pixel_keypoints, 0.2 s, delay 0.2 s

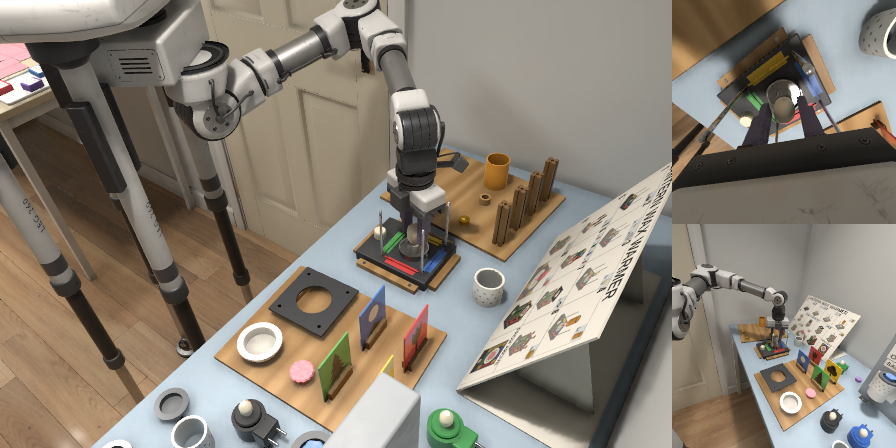R 150 14 983, 9 75 66, 52 53 -67, 37. Base. Camera 754, -8 -74 -66

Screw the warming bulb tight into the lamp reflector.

R578434499569499497585521502 B500500500
